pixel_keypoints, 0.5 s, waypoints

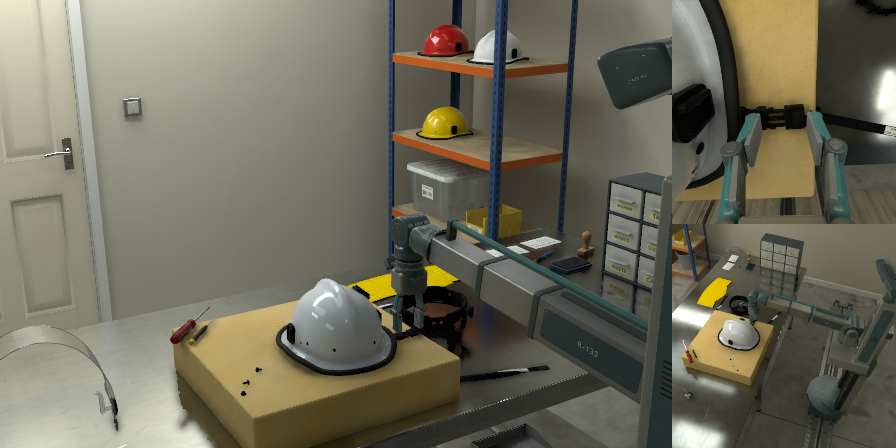R 168 231 1957, 0 96 29, 89 -13 43, 45. Camera 937, -2 -95 -30

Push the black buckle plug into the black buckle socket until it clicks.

R572585502557661502583654503
